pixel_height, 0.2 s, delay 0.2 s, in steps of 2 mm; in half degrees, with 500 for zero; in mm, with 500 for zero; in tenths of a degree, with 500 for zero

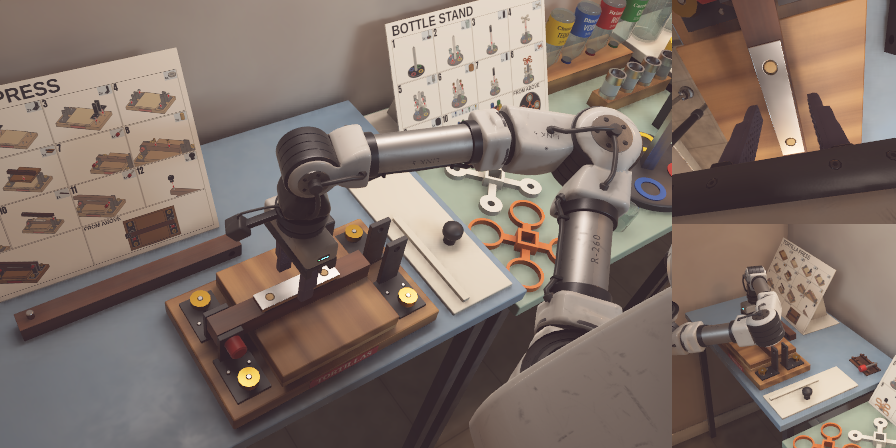R 30 751 563, 0 100 0, -55 0 83, 48. Base. Camera 1666, 9 74 66, 99 -12 0

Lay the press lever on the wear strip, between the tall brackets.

R231260460
